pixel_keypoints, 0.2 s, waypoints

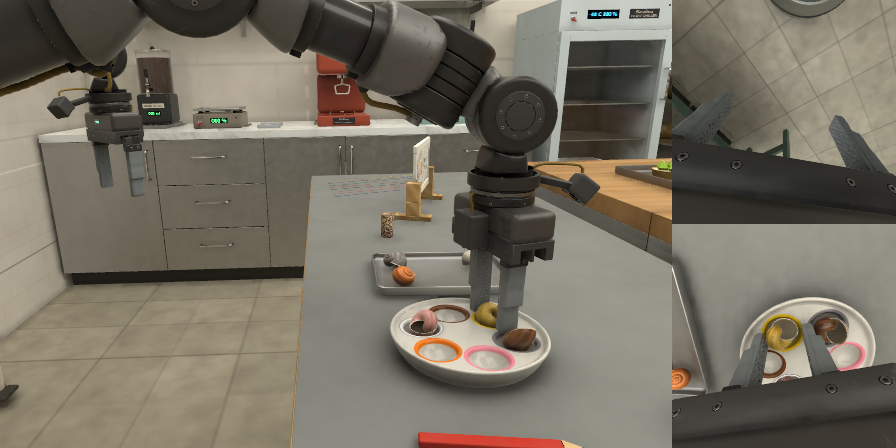R 171 93 531, 2 96 27, 29 26 -92, 40. L -368 -68 831, 2 96 27, -73 -17 66, 110. Camera 269, -2 -96 -27

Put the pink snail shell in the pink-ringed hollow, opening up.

R660429483636577489670611479 L276333500
